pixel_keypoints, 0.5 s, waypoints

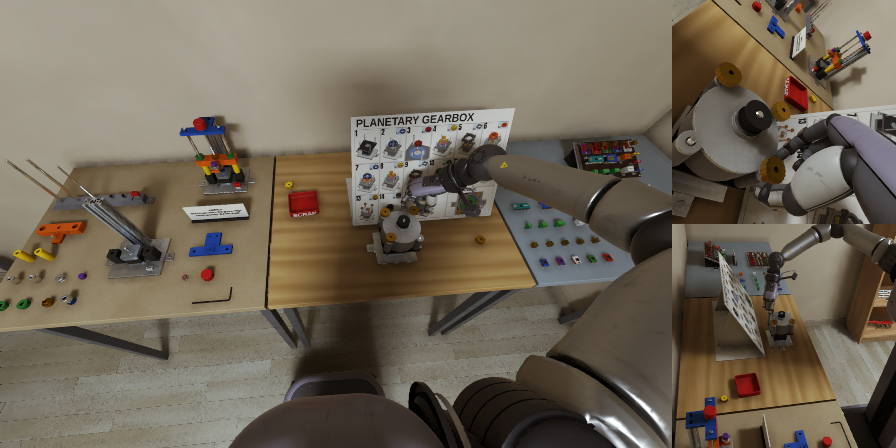R 199 -37 678, 1 55 83, -95 -26 18, 17, tips 13 19 105, 13 61 105, 6 36 62, -8 34 55. Base. Camera 670, 0 -55 -83

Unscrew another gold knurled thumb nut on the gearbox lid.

R590427501582480502571474500t500505500i500495500m500501500r500500500 B500500500
